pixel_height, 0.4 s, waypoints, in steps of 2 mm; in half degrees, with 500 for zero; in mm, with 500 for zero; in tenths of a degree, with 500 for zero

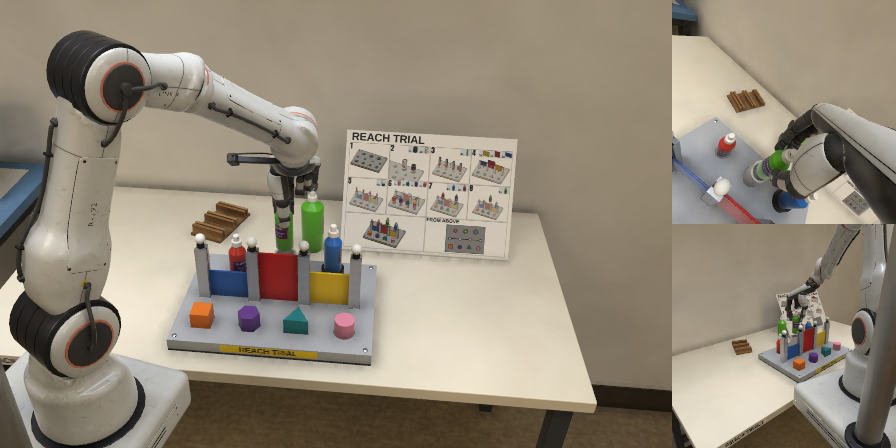R -97 777 1195, 0 100 1, -8 -1 100, 30, tips 21 39 176, 34 90 178, 9 89 178, -15 61 79, -31 59 72. Base. Camera 1736, 1 56 83, 100 -2 0

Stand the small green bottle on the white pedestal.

R284218474499500499485t503533490i497483495m499484494r500500500l501500500 B500500500
